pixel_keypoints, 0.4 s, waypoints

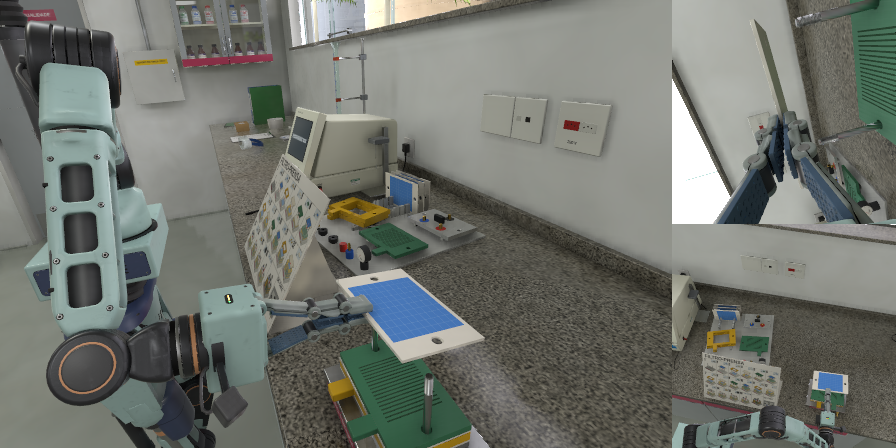R 24 110 466, 92 -10 37, -4 94 35, 2. Base. Camera 498, -7 -91 -41

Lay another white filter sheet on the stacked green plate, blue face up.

R420695519514654505514672503 B500500500
